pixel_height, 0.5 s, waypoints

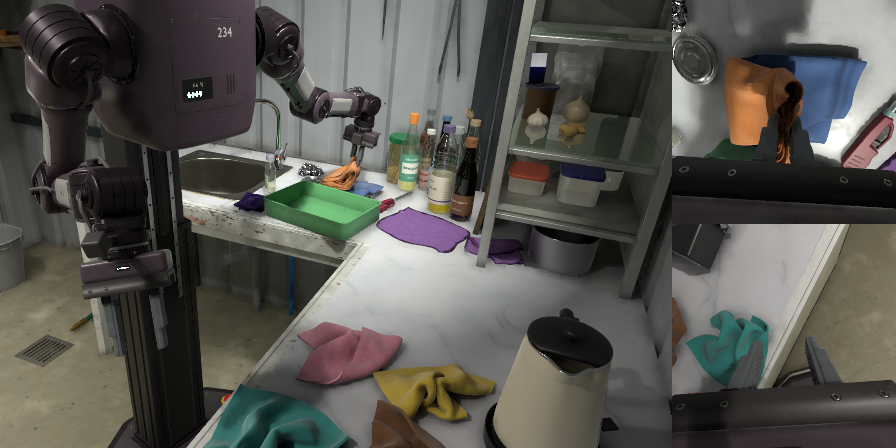R -246 459 580, 20 91 -37, -98 14 -17, 45. L 93 557 1728, -15 99 6, 90 16 -40, 10. Camera 676, 2 42 91, 100 -5 0

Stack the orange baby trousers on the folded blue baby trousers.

R140342217 L355163114501499502495
